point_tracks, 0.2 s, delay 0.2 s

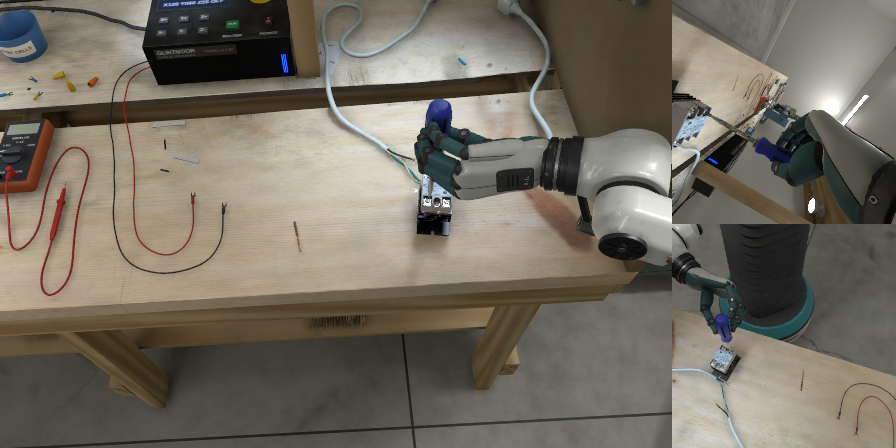R 131 -103 715, -51 -57 65, -83 53 -19, 21, tips 15 27 125, 22 62 126, 3 63 126, -11 62 121, -27 59 109. Camera 770, -6 -53 -85
0: (504.7, 192.8, 0.637)
1: (451.1, 134.1, 0.719)
2: (425.2, 150.4, 0.711)
3: (0.015, 0.027, 0.125)
4: (0.022, 0.062, 0.126)
5: (0.003, 0.063, 0.126)
6: (-0.011, 0.062, 0.121)
7: (-0.027, 0.059, 0.109)

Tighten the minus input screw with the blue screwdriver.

0: (504.4, 196.1, 0.643)
1: (446.8, 140.3, 0.723)
2: (430.1, 150.8, 0.718)
3: (0.015, 0.052, 0.116)
4: (0.021, 0.048, 0.121)
5: (0.003, 0.060, 0.125)
6: (-0.011, 0.058, 0.119)
7: (-0.027, 0.058, 0.109)
